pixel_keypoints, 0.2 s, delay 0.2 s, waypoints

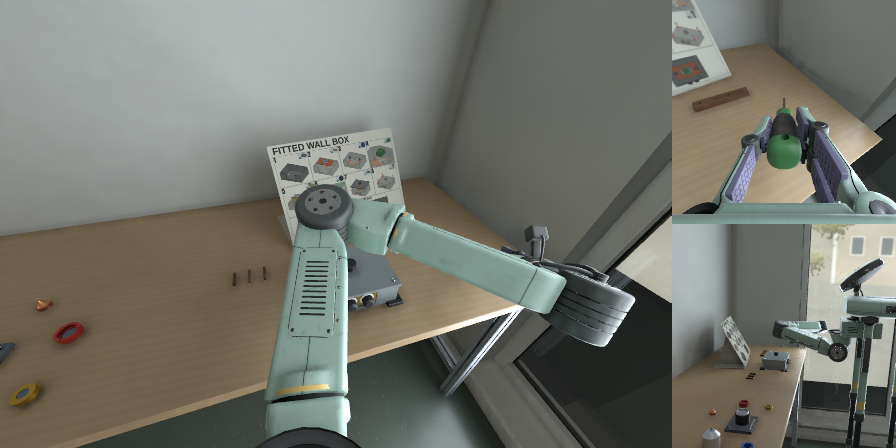R 359 72 533, 22 -12 97, 97 13 -20, 30. Base. Head -16 37. Camera 491, 0 -79 -61

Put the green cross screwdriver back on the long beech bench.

R695617601665564557675565566 B500500500 E500500
